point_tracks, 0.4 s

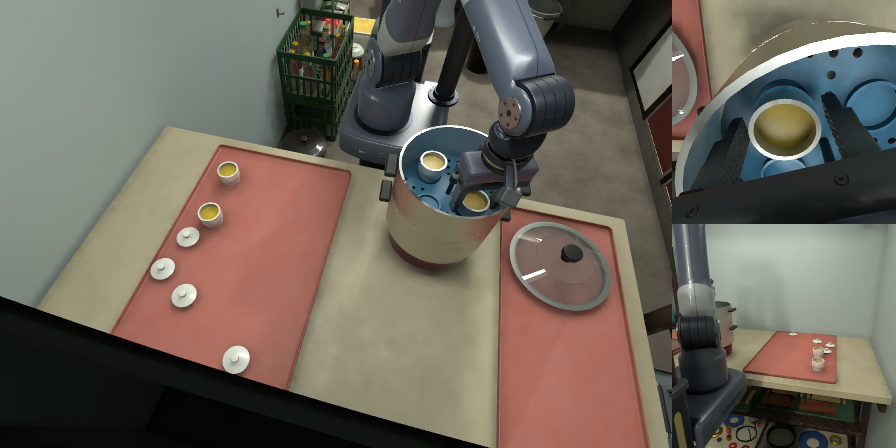R 255 -38 649, -1 51 86, -99 8 -6, 63. Base. Camera 738, 1 -52 -86
0: (500.2, 159.1, 0.545)
1: (494.8, 200.4, 0.651)
2: (451.2, 203.9, 0.646)
base: (0.000, 0.000, 0.000)

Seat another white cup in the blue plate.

0: (499.0, 123.9, 0.489)
1: (493.8, 177.0, 0.593)
2: (445.2, 177.8, 0.591)
